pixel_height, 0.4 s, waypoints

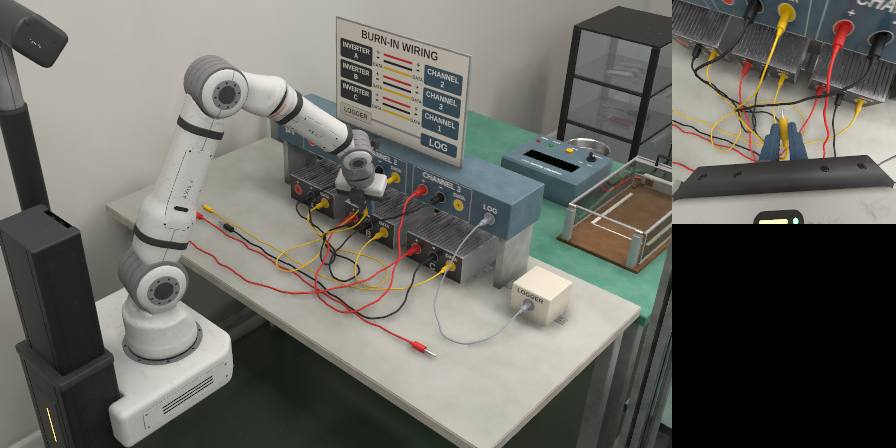R 66 974 1632, 14 90 41, 94 1 -34, 11. Camera 1173, 0 53 85, 100 1 0

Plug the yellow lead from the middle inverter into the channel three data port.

R410214219499540499489
